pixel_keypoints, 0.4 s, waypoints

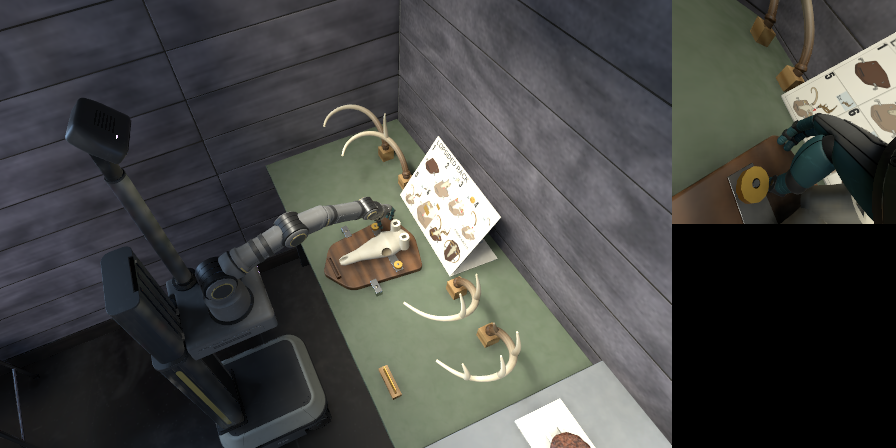R 185 -11 1786, 10 61 79, 67 -62 40, 43, tips 5 11 104, 20 66 105, 5 67 105. Base. Camera 1460, -9 -61 -79

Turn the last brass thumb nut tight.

R544468497539508496551490498t507492500i500500500m500500500 B499500500
